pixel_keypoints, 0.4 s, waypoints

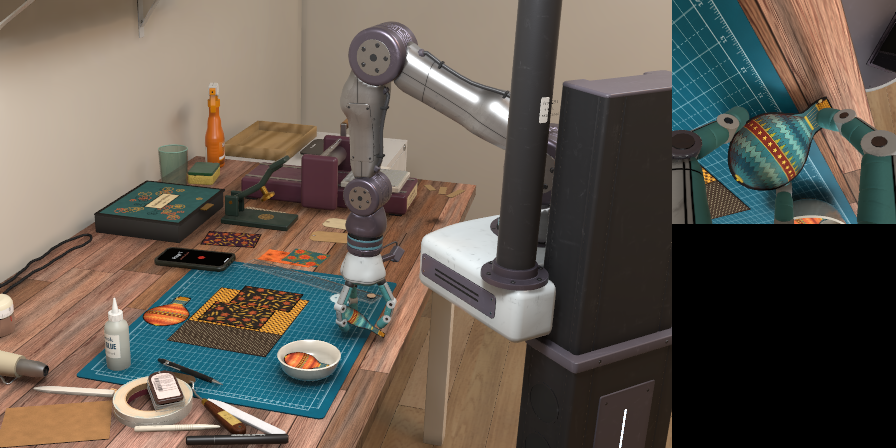R 41 162 1589, -5 93 36, 28 36 -89, 60, tips 0 -38 123, 31 18 123, -31 18 123. Camera 743, 2 -94 -35

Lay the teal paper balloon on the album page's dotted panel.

R529543499519626498532654500t500501500i500500500m502499500
